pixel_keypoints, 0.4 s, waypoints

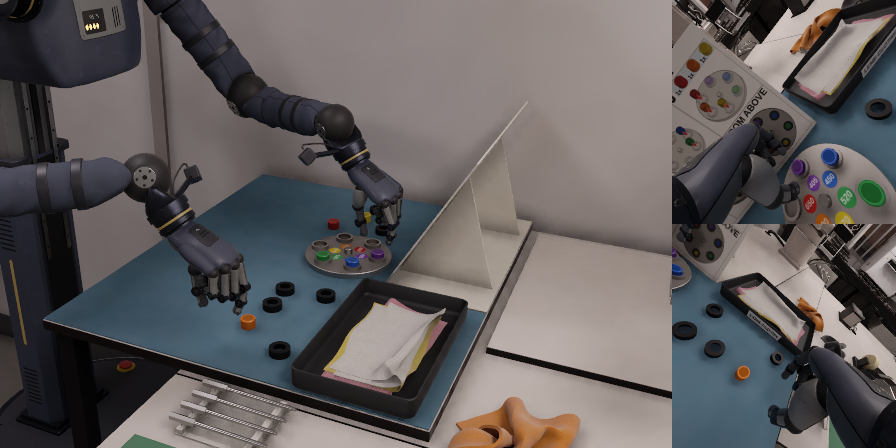R -179 121 1169, -2 91 41, 94 16 -31, 27, tips 15 18 124, 15 76 126, 6 44 74, -10 41 66, -22 39 60. L 76 19 1431, 4 88 48, -77 -28 57, 27, tips 15 -18 124, 15 -76 125, 7 -43 74, -10 -40 66, -21 -40 59. Base. Camera 670, 2 -91 -41

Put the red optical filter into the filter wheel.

R380511500372611500396619501t500499500i500501500m500500500r500500499l500500500 L501398588491475580512484582t500500500i500500500m500500500l500500500 B500500500
